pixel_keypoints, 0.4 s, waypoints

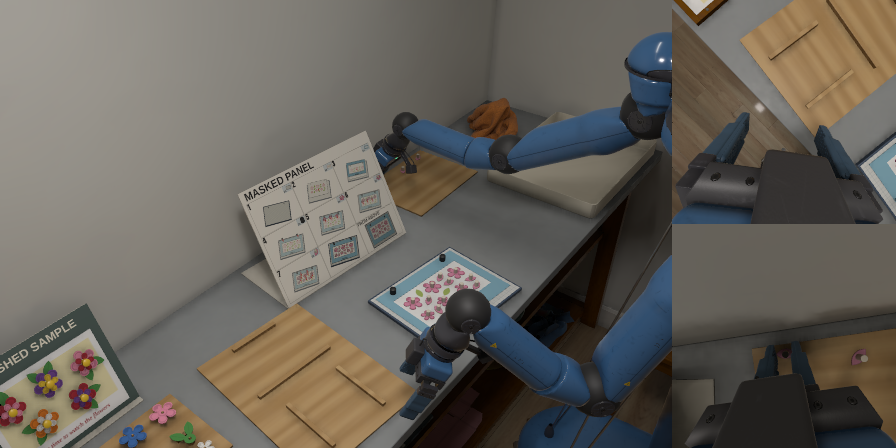R 123 -148 2020, -31 56 77, 64 -47 60, 22. L 136 308 1243, -38 73 57, 8 -59 80, 94. Base. Camera 1107, -4 -81 -59

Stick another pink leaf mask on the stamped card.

R554392503537431506541427499 B500500500
